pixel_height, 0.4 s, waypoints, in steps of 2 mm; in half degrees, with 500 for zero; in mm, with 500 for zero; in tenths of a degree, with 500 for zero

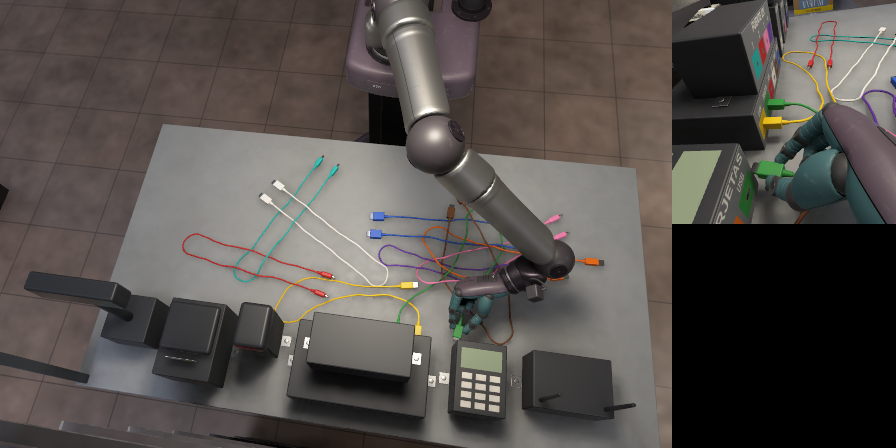R 190 1101 239, -30 71 -64, -92 -5 38, 4, tips 16 32 125, 16 59 126, 7 44 66, -10 40 58, -21 40 53. Base. Camera 1950, -6 91 40, 100 7 0

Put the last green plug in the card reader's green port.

R459323430500499500496t500513496i502486496m500501496r499502497l500500499 B500500500
